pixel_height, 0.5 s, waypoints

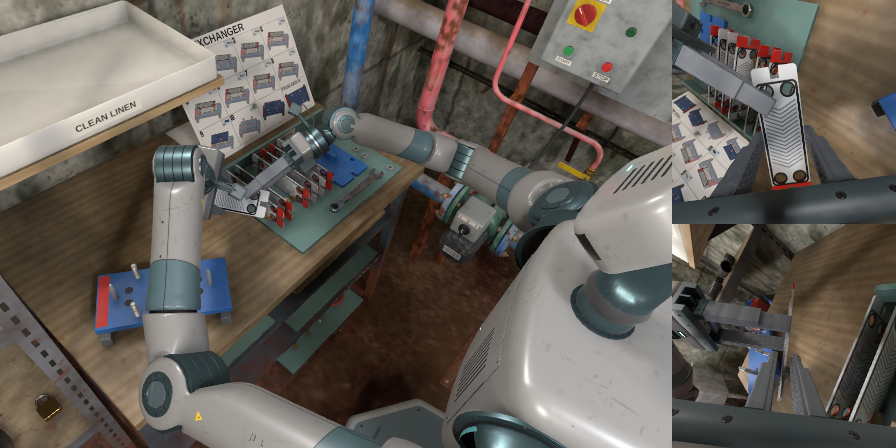R -113 725 701, -74 44 -51, 10 82 57, 19. L -169 728 691, 10 82 57, -13 57 -81, 59. Base. Camera 848, 8 75 65, 99 -11 0

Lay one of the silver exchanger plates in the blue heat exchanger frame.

R255187131501500499501 L218197120499499500494 B500500500
